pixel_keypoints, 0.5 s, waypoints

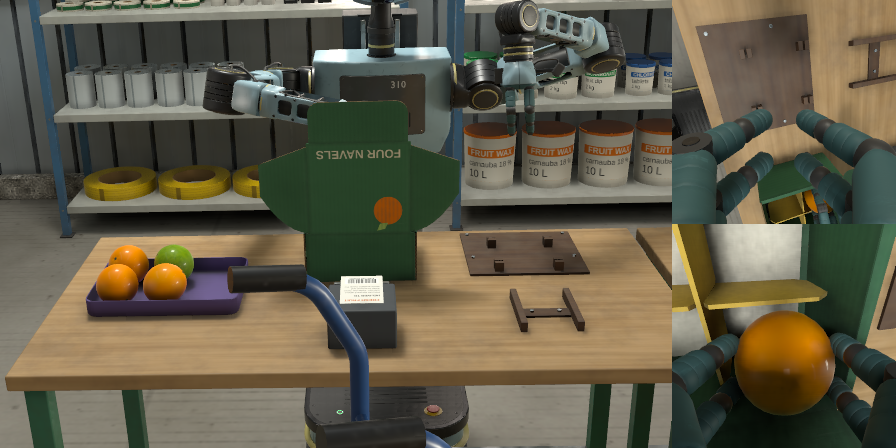R 102 3 1879, 24 94 23, 97 -22 -11, 62, tips 19 -39 131, 19 39 131, -19 39 131, -19 -39 131. L 377 -196 1897, 6 99 13, -18 14 -97, 16, tips 19 16 131, 19 -16 131, -19 -16 131, -19 16 131. Base. Camera 792, -3 -93 -36

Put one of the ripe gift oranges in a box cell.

R536422502534512501566500502t500505500i500490499m500490500r500509499 L680267500682356498682355501i500500500m500500500r500501500 B500500500
